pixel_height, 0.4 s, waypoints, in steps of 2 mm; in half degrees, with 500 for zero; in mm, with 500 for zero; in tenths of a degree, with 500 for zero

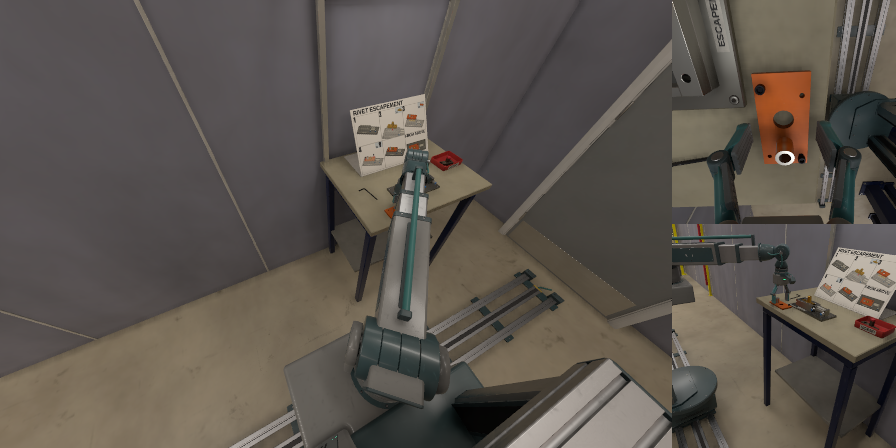R 275 680 659, 0 100 0, 43 0 -90, 69. Base. Camera 1558, 0 77 64, 100 0 0

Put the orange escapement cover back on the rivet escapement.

R399208432500500500500 B500500500
